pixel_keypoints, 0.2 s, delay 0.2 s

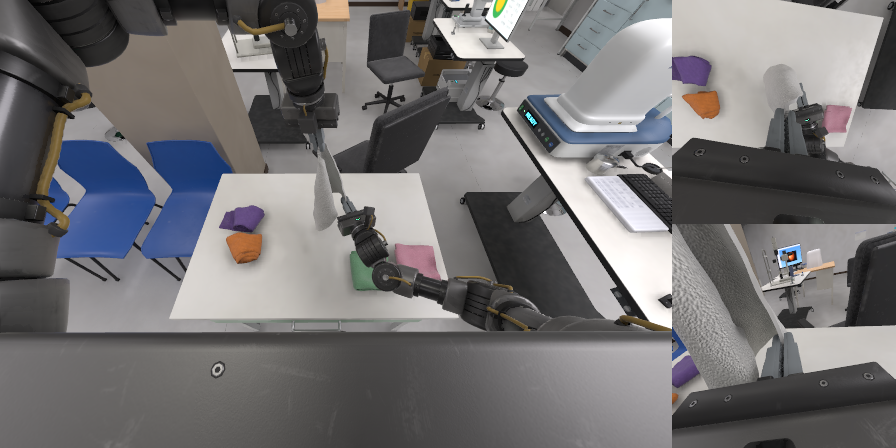R 31 -77 752, -34 -73 59, 94 -29 18, 3. L -42 -193 549, 10 42 90, 99 8 -15, 3. Base. Camera 1542, 0 -53 -85

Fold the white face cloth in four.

R522504500506465501510464498 L472314500486382501479381499 B500500500
